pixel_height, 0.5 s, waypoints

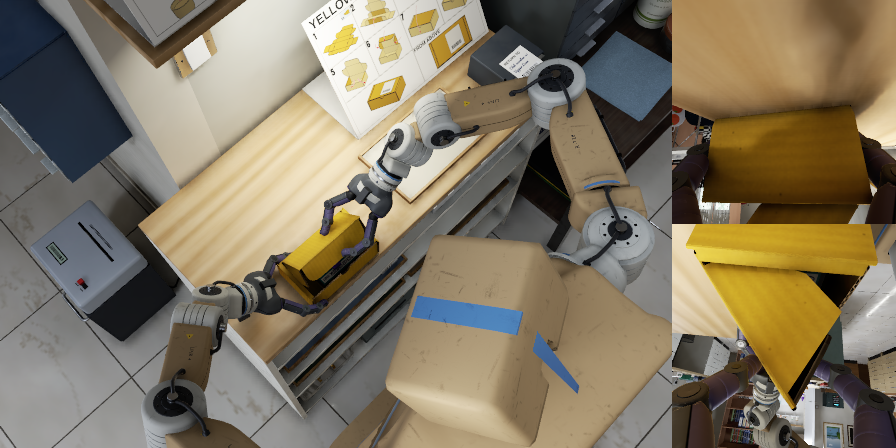R -79 1237 520, -59 64 -49, 68 6 -73, 42, tips 0 -29 146, 0 30 147. L -145 1325 469, 66 62 42, -53 0 85, 102, tips 0 61 146, 0 -58 146. Base. Camera 1347, -6 91 41, 100 6 0

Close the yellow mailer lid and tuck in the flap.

R336242088500500500487t500506498i500491498 L305280021500500500485t500489502i500515501 B500500500
